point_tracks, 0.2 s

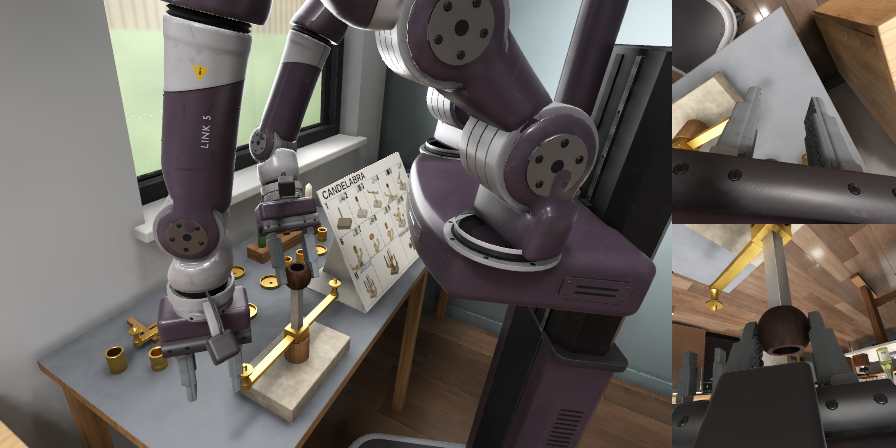R -64 83 649, 20 98 -10, 91 -14 39, 44. L -153 197 489, -5 90 44, -95 9 -29, 42. Base. Camera 582, 5 -90 -44
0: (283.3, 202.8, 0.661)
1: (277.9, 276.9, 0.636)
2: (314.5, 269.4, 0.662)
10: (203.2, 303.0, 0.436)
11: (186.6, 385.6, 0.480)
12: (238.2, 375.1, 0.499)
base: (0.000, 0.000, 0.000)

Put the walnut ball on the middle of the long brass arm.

0: (283.2, 205.9, 0.663)
1: (280.5, 279.2, 0.641)
2: (311.4, 272.8, 0.662)
10: (203.2, 303.0, 0.436)
11: (186.5, 385.7, 0.480)
12: (238.1, 375.2, 0.499)
base: (0.000, 0.000, 0.001)
